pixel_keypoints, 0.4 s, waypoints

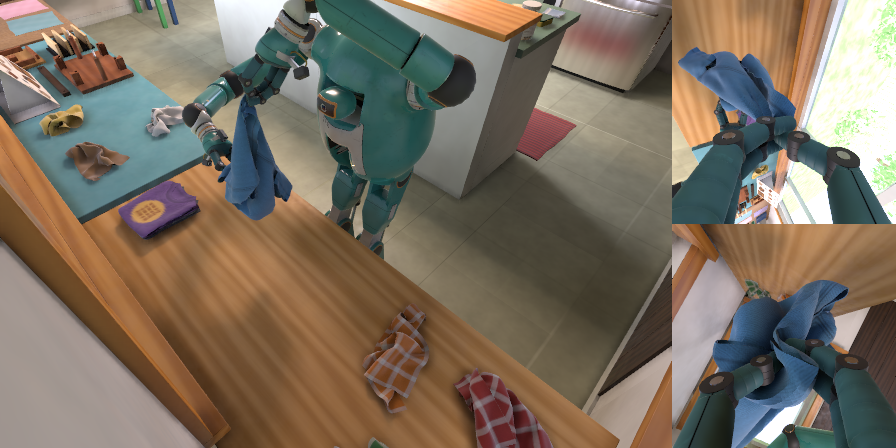R -269 -134 1106, 60 77 -23, 54 -17 82, 0, tips 0 -6 142, 12 8 144, -12 7 144. L -174 -257 815, -57 64 51, -56 14 -81, 0, tips 0 -2 140, 12 3 141, -12 -5 145. Base. Camera 1761, 0 -67 -74

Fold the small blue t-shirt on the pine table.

R378359476396410477402411487t500519488i500483492m500483492 L450255503418327506425329505t500484489i500511494m500519489
